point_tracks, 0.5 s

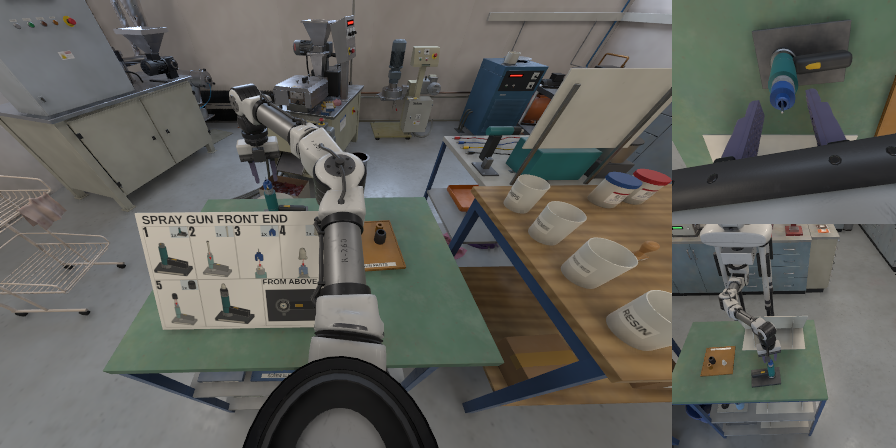R -223 -148 715, 0 72 69, 97 -17 18, 44. Base. Camera 593, 0 -71 -71
0: (255.9, 140.0, 0.632)
1: (254.7, 178.0, 0.709)
2: (275.4, 175.4, 0.721)
base: (0.000, 0.000, 0.000)

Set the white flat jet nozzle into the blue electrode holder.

0: (279.6, 127.4, 0.583)
1: (275.5, 169.8, 0.661)
2: (297.3, 167.1, 0.672)
